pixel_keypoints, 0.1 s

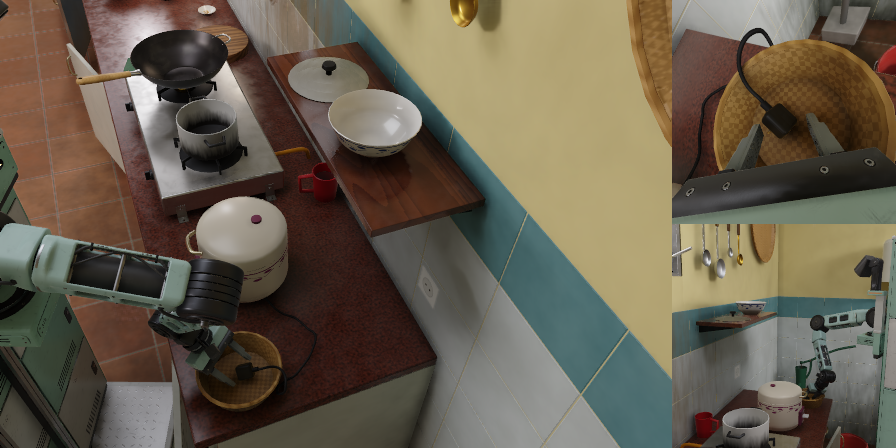R -236 348 1413, 58 64 51, -46 77 -43, 61. Camera 2100, 5 -68 -73

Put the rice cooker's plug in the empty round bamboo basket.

R365673498
